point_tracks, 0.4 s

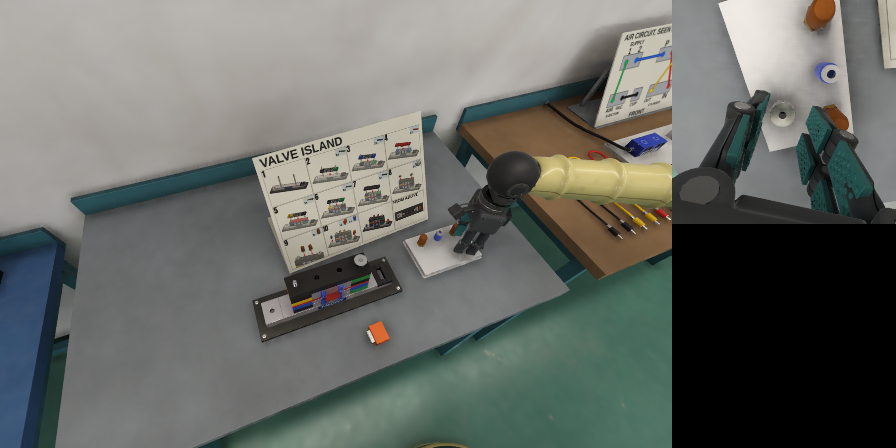R 325 40 757, -3 57 82, 19 -80 57, 39. Base. Camera 1544, 2 -58 -82
0: (485.6, 209.6, 0.659)
1: (465.4, 249.0, 0.740)
2: (464.1, 229.3, 0.774)
base: (0.000, 0.000, 0.000)

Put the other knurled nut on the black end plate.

0: (480.5, 218.7, 0.683)
1: (461.5, 255.7, 0.764)
2: (460.4, 236.4, 0.798)
